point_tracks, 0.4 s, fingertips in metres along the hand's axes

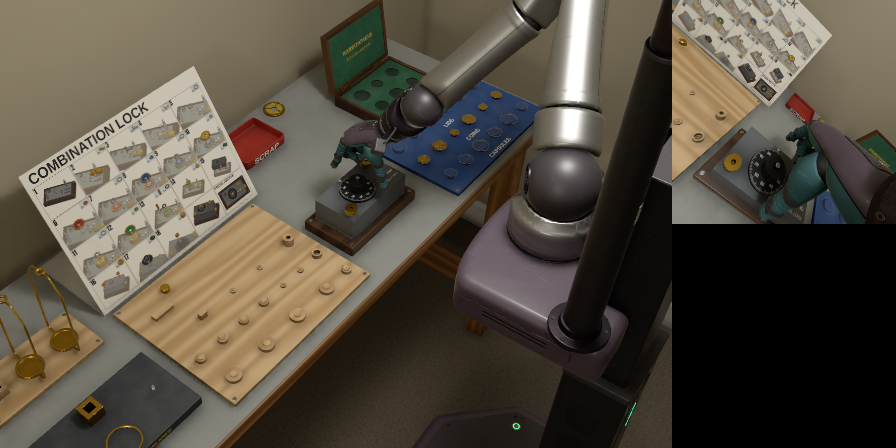R 44 -100 1719, -2 70 71, -85 -39 36, 69, tips 15 -11 123, 16 103 125, 6 43 77, -10 40 66, -22 39 59. Base. Camera 1272, 0 -70 -71
0: (359.8, 124.5, 1.634)
1: (377.0, 180.6, 1.703)
2: (338.1, 163.8, 1.735)
3 thumb: (0.015, -0.011, 0.123)
4 index: (0.016, 0.103, 0.125)
5 middle: (0.006, 0.043, 0.077)
6 ring: (-0.010, 0.040, 0.066)
7 little: (-0.022, 0.039, 0.059)
base: (0.000, 0.000, 0.000)

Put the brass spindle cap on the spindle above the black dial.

0: (355.2, 126.1, 1.631)
1: (368.8, 180.3, 1.704)
2: (337.6, 167.3, 1.729)
3 thumb: (0.015, 0.004, 0.124)
4 index: (0.015, 0.090, 0.126)
5 middle: (0.007, 0.043, 0.074)
7 little: (-0.021, 0.039, 0.059)
